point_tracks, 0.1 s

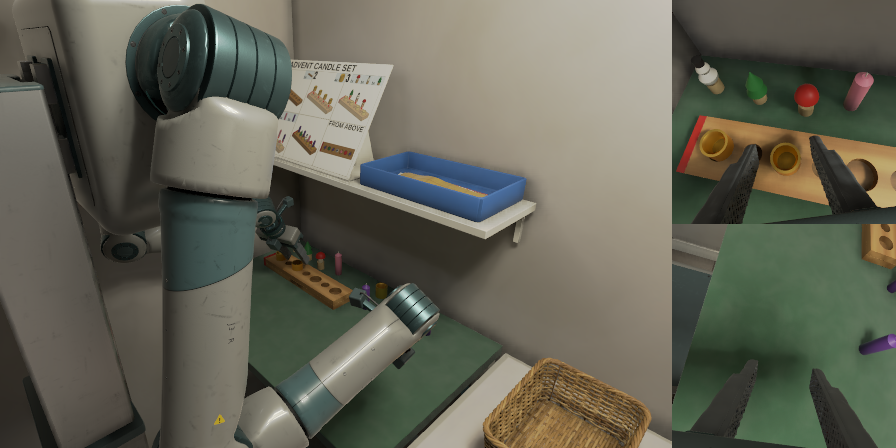R 67 291 841, -18 60 78, 72 -46 52, 59. L -125 106 1320, 29 54 79, 87 19 -45, 58. Base. Camera 705, 0 -91 -41
0: (384.5, 344.8, 0.747)
1: (354.7, 379.8, 0.820)
2: (381.2, 354.7, 0.861)
10: (280.9, 236.8, 1.225)
11: (306.1, 259.1, 1.303)
12: (285.7, 253.5, 1.338)
base: (0.000, 0.000, 0.000)

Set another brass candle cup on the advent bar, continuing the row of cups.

0: (384.4, 344.7, 0.747)
1: (354.6, 379.7, 0.820)
2: (381.1, 354.6, 0.861)
10: (281.6, 232.9, 1.215)
11: (307.1, 255.8, 1.291)
12: (286.7, 250.1, 1.327)
